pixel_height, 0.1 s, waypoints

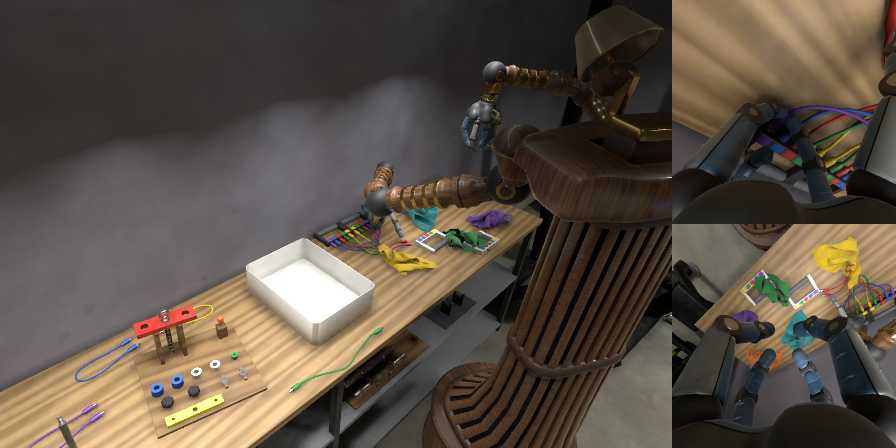R 598 684 1681, 0 100 0, -79 0 62, 44, tips 0 -32 178, 31 0 179, 0 31 178, -32 0 179. L 250 1150 1792, -5 100 -4, 69 0 -73, 163, tips 0 148 155, 12 6 179, 0 -34 132, -9 6 178. Base. Camera 1170, 3 54 84, 100 -5 0

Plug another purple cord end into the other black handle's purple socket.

R476144486500501500501t500500500i500500500m500500500r500500500 L373223017501500501499t500500500i483493490m500500500r516490490 B500500500
